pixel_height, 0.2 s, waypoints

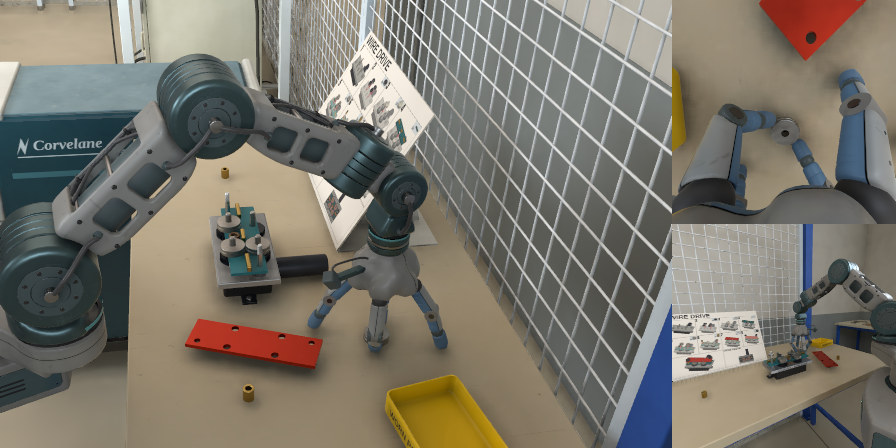R 107 755 869, 0 100 0, 17 0 99, 39, tips 0 -28 157, 99 0 156, 0 30 157, -97 0 156. Base. Camera 773, 3 54 84, 100 -6 0

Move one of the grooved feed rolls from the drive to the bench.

R377326024500500500501t500500500i500500500m500500500r500500499 B500500500
